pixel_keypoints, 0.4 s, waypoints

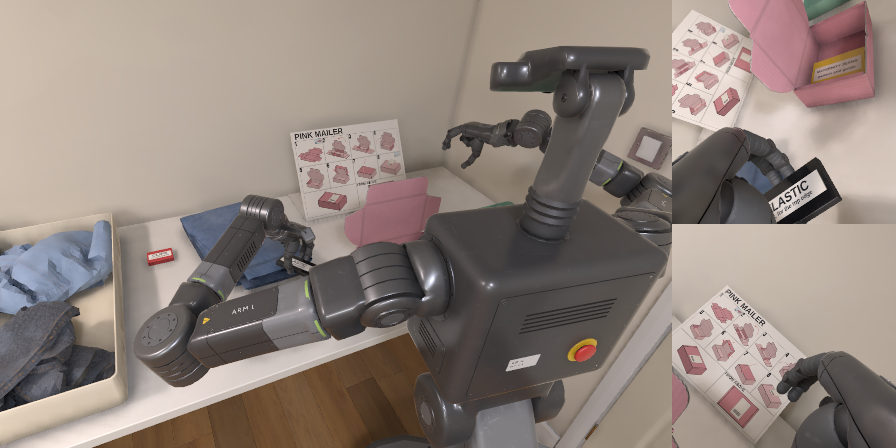R 341 -196 1148, -31 55 78, -56 -77 32, 60, tips 15 9 124, 24 84 125, 7 84 125, -10 40 66, -21 39 60. L -95 94 1002, -5 82 57, -50 47 -73, 40, tips 15 -17 124, 24 -72 126, 6 -73 125, -10 -42 56, -22 -42 51. Base. Camera 791, 5 -82 -57

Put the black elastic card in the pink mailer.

R643349501628413499608380502t500500500i500500500l500500500 L529483556519546562531536544t501489498i499507498m500505499r500500501l501500501 B500500500
